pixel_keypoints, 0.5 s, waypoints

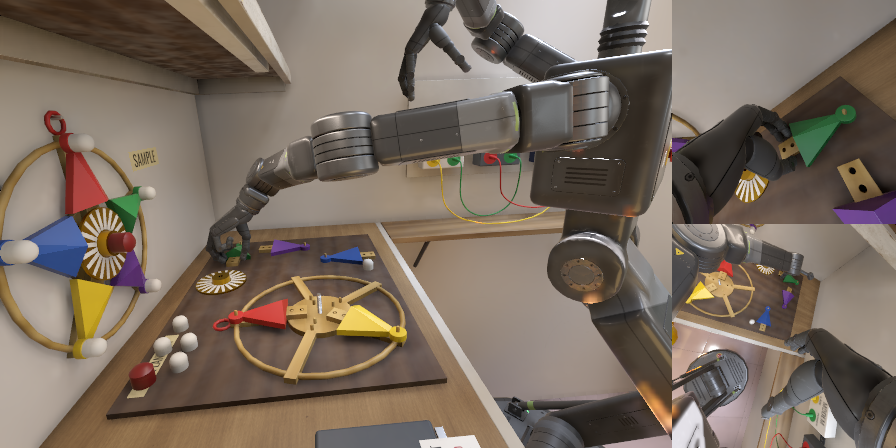R 211 -298 683, 44 87 21, -87 35 35, 96, tips 15 -12 123, 21 106 124, 4 106 125, -13 107 122, -28 104 102. L -258 81 817, 4 95 32, 99 -7 8, 32, tips 15 -23 124, 24 -70 125, 6 -70 125, -10 -41 66, -21 -40 59. Base. Camera 1211, -4 -95 -31

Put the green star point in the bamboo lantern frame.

R577200500627265500573306500 L390480501406547501388550502t500496500i500504500m500504500l500500500 B500500500
